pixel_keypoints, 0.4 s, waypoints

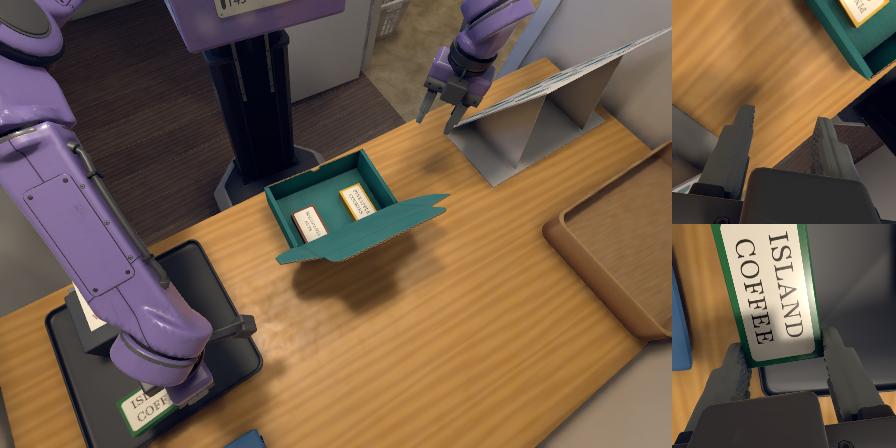R -225 227 538, -23 53 82, -61 -73 30, 55. L 186 -194 665, -15 46 88, -91 -40 6, 44. Base. Camera 713, 7 -42 -90

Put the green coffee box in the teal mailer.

R361499582388580575354544555 L628261500582333500614353500 B500500500
